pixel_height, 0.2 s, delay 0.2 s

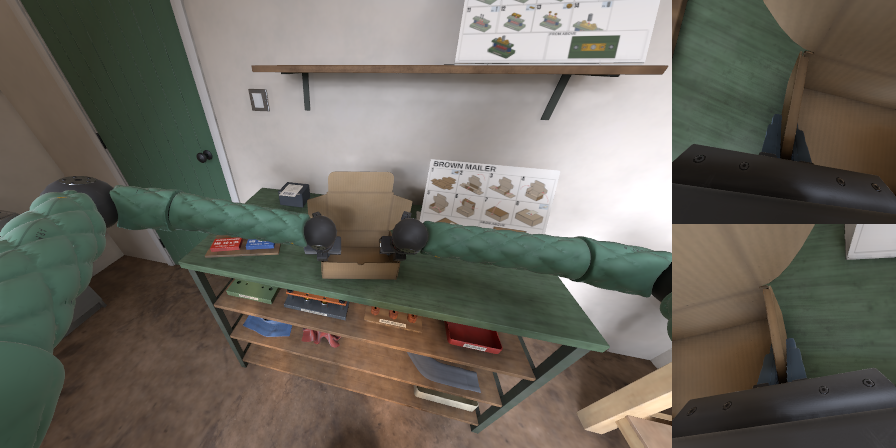R 191 526 572, 1 81 59, 100 0 -2, 8. L -39 536 573, 1 85 52, 100 0 -2, 9. Base. Head 3 35. Camera 563, 0 58 81, 100 0 0

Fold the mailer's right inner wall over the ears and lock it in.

R390253027498500500492 L324253027503500500495 B500500500 E499500
